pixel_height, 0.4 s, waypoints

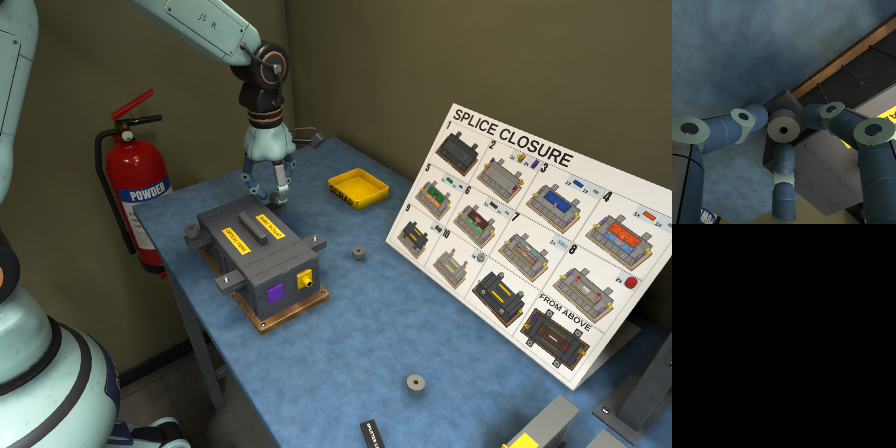R -131 465 725, -1 100 0, -55 0 -83, 30, tips 0 -23 146, 20 12 147, -20 11 146. Base. Camera 581, -1 60 80, 100 2 0

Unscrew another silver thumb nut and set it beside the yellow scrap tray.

R274193113500498500490t500504500i495497499m505497500 B500500500
